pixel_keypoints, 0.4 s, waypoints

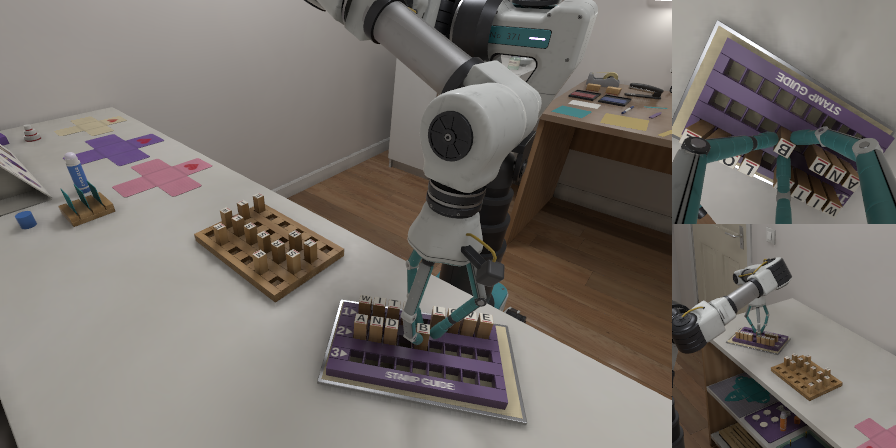R 123 148 537, -3 83 55, -98 -14 16, 17, tips 0 -14 199, 13 7 200, -14 7 199. Base. Camera 477, 0 -83 -56

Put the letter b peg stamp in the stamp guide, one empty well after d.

R601558501601660500571653501t500499500i501501500m499501500 B500500500
